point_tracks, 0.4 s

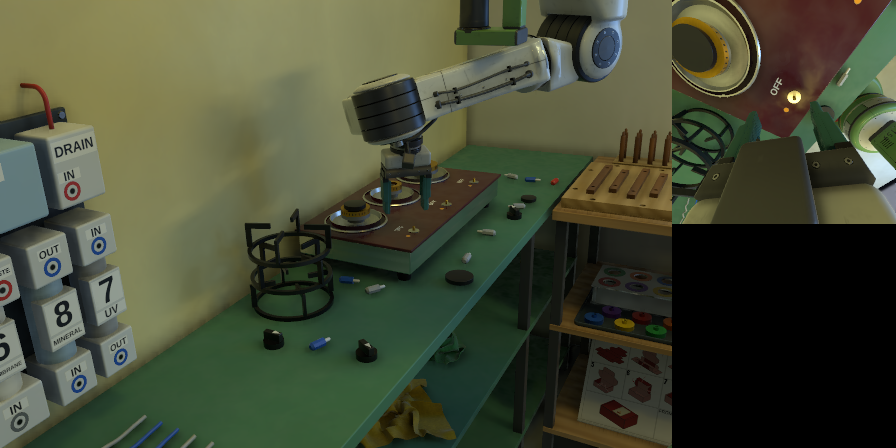R 148 -41 1469, 4 90 44, 99 -11 13, 72. Base. Camera 658, -6 -93 -37
0: (404.7, 150.2, 1.417)
1: (383.4, 205.9, 1.464)
2: (425.5, 201.4, 1.475)
base: (0.000, 0.000, 0.000)

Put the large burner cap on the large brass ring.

0: (433.0, 163.5, 1.376)
1: (414.0, 215.0, 1.448)
2: (457.4, 218.5, 1.415)
